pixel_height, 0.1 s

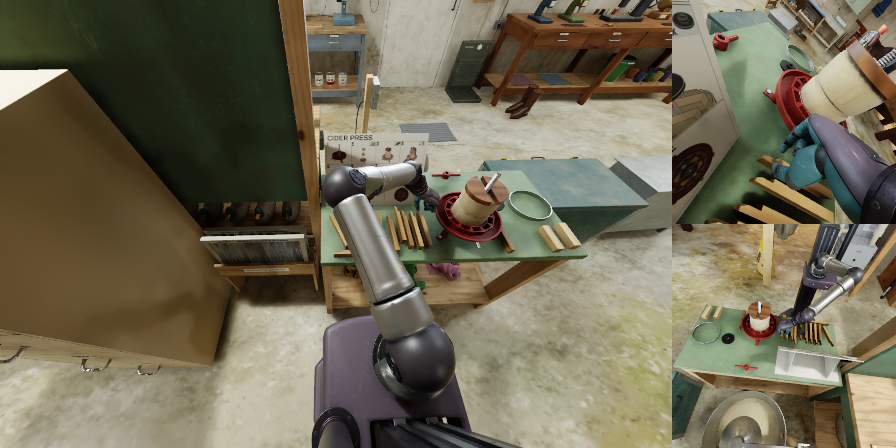R 359 710 600, 0 100 0, 100 0 3, 8, tips 15 30 124, 15 63 125, 7 44 74, -10 40 66, -22 39 60. Base. Camera 772, 0 81 59, 100 0 0

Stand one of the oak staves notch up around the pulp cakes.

R420212035500500500501t500501500i500500500m500500500r500500500l500500500 B500500500
